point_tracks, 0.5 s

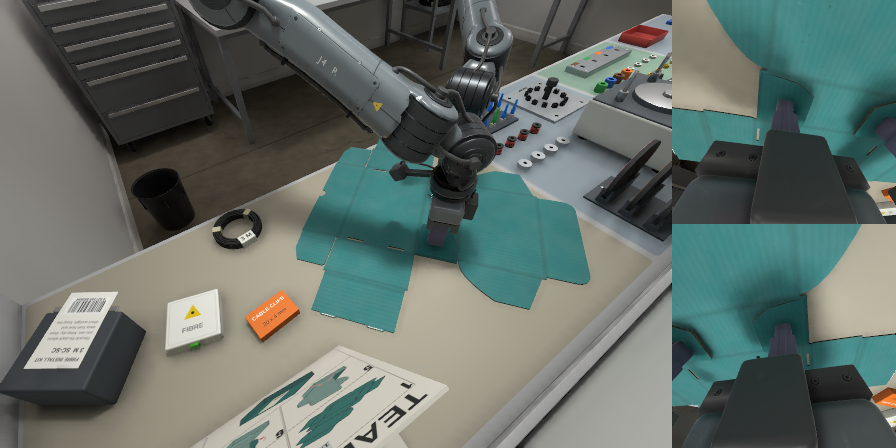R 190 27 598, 5 66 75, -30 72 -62, 0. L 238 -89 696, 5 66 75, -31 72 -62, 0. Camera 496, -5 -66 -75
0: (448.8, 190.3, 0.508)
1: (435.5, 233.1, 0.605)
2: (434.3, 241.0, 0.592)
10: (455.8, 135.7, 0.606)
11: (442.4, 185.8, 0.690)
12: (443.3, 179.9, 0.702)

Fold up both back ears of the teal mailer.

0: (453.6, 181.4, 0.454)
1: (438.2, 230.0, 0.550)
2: (437.0, 238.8, 0.537)
10: (462.4, 104.4, 0.593)
11: (447.9, 159.5, 0.677)
12: (448.7, 153.8, 0.689)
